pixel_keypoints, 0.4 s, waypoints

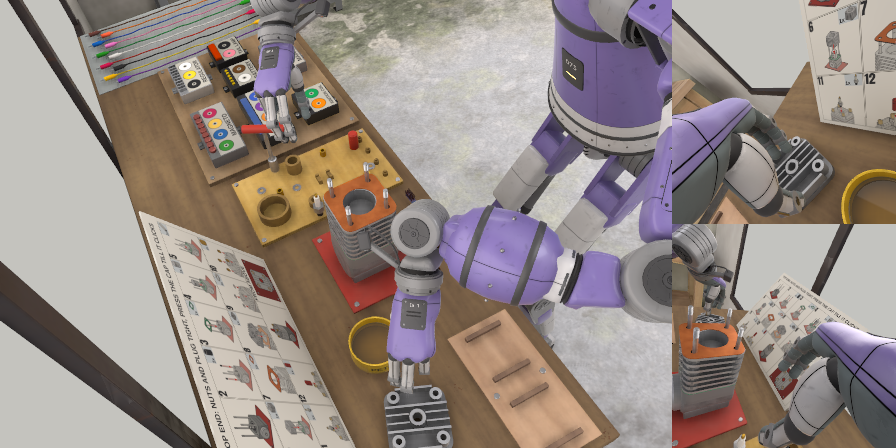R -70 -179 973, 29 76 58, -34 65 -68, 65, tips 15 7 124, 24 87 125, 6 86 126, -10 40 66. L 106 206 822, 13 62 77, 19 -78 60, 46, tips 15 -17 124, 24 -78 125, 7 -78 125, -10 -40 66. Base. Camera 891, -11 -59 -80

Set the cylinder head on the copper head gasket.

R437256499468332498452367501t500500500i500500500m500500499r500501500 L588724501584742503592810495t500501500i500499500m500500500r500500500 B500500500
